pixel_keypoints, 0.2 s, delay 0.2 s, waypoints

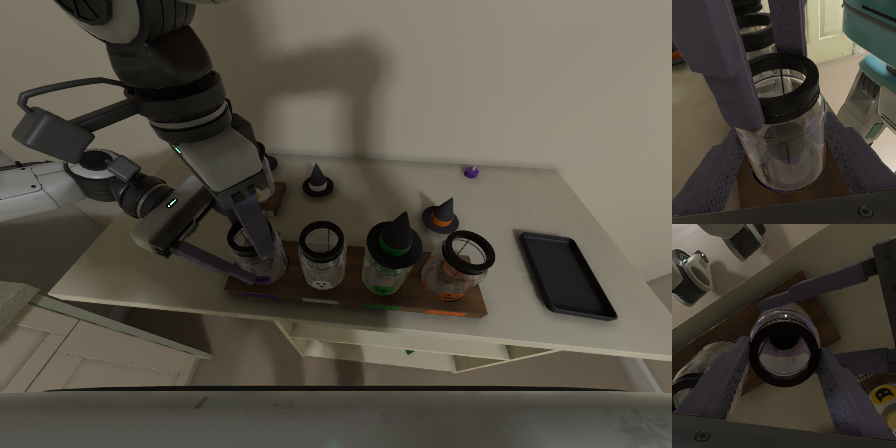R -127 12 335, 0 62 79, -69 -57 44, 66. L -128 53 386, 85 49 19, -30 75 -59, 75. Base. Head 0 52. Camera 1308, 0 -61 -79

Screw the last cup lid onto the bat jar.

R382412499432543489398483509 L357496495408590485439507513 B500500500 E499499
